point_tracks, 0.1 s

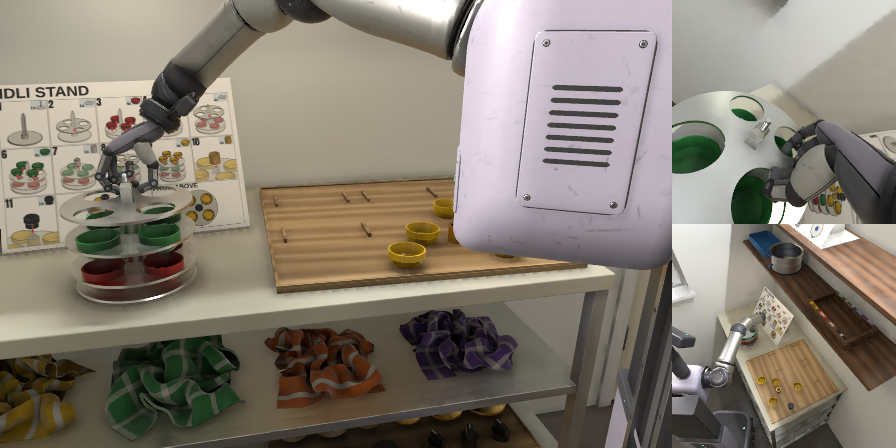R -317 -45 853, 5 99 9, -97 7 -24, 13, tips 14 21 92, 14 55 93, 5 37 54, -8 31 84. Base. Camera 384, 0 -94 -35
0: (121.5, 114.2, 0.842)
1: (139.7, 192.7, 0.857)
2: (117.0, 194.0, 0.849)
3: (0.014, 0.021, 0.092)
4: (0.014, 0.055, 0.093)
5: (0.005, 0.037, 0.054)
6: (-0.008, 0.031, 0.084)
base: (0.000, 0.000, 0.000)

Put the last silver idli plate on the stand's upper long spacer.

0: (121.6, 113.8, 0.842)
1: (135.4, 192.6, 0.855)
2: (121.6, 193.4, 0.850)
3: (0.014, 0.021, 0.091)
4: (0.014, 0.054, 0.093)
6: (-0.008, 0.032, 0.084)
